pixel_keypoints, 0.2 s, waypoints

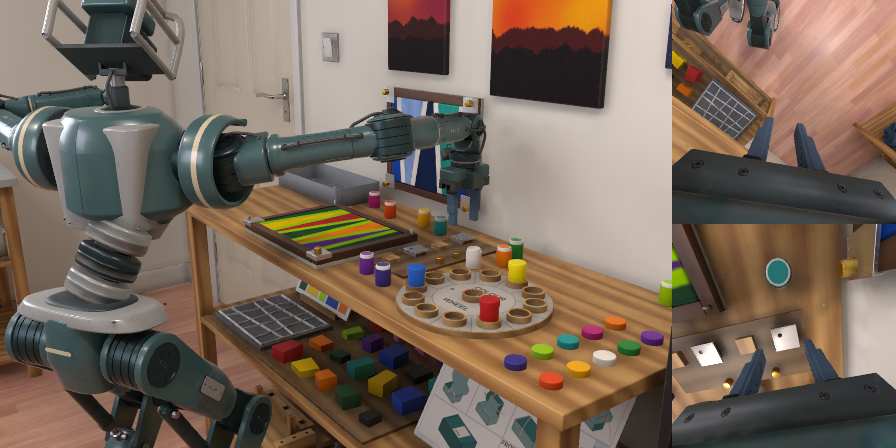R 290 -15 1647, 2 96 29, 83 -18 53, 54. L -552 -125 1888, 2 96 29, -90 -11 42, 30. Base. Camera 541, -3 -96 -29

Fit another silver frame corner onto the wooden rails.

R627419503 B500500500
